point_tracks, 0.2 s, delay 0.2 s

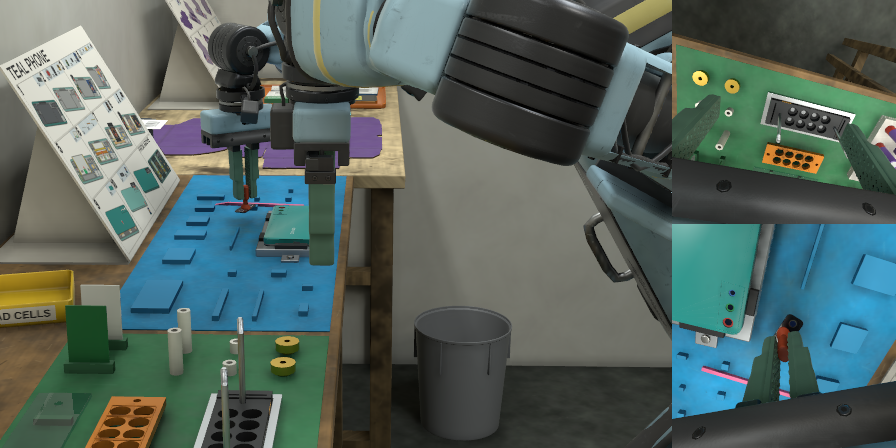R -135 -50 1617, 2 96 29, -90 14 -42, 9. L -12 5 988, 0 95 30, 0 30 -95, 110. Base. Camera 477, 0 -96 -29
0: (240.4, 108.7, 1.583)
1: (253.1, 187.6, 1.624)
2: (234.6, 190.2, 1.611)
10: (321.5, 97.0, 0.952)
11: (320.7, 251.9, 0.926)
12: (322.5, 207.8, 1.050)
base: (0.000, 0.000, 0.000)

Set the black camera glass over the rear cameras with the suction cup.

0: (274.2, 103.3, 1.568)
1: (281.7, 183.0, 1.609)
2: (270.8, 185.5, 1.597)
10: (321.7, 97.1, 0.952)
11: (320.9, 251.9, 0.926)
12: (322.7, 207.8, 1.050)
